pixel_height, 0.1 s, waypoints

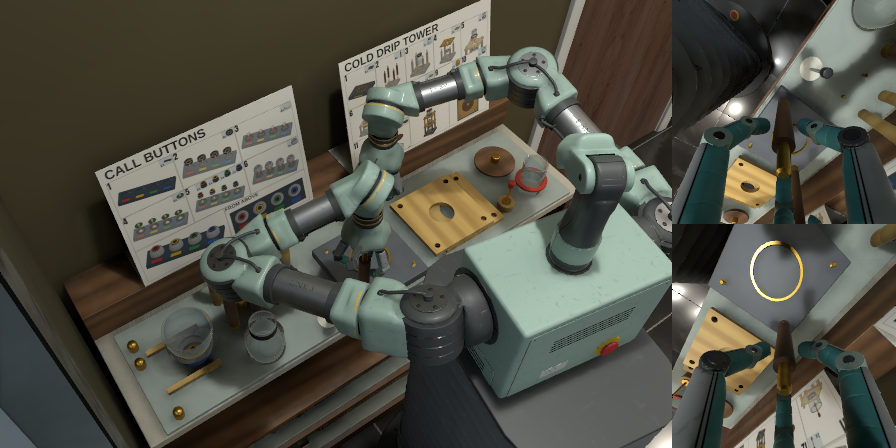R 95 1178 1014, 0 100 0, -66 0 75, 37, tips 0 -26 147, 23 13 147, -24 14 146. L 57 1183 818, 0 100 1, -98 0 -19, 37, tips 0 26 147, 23 -13 147, -23 -13 147. Base. Camera 1345, 0 79 61, 100 0 0

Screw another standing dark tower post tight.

R379187168500500500501t500500500i501500500m499501500 L363262163500497500499t500500499i500501500m500500500 B501500499
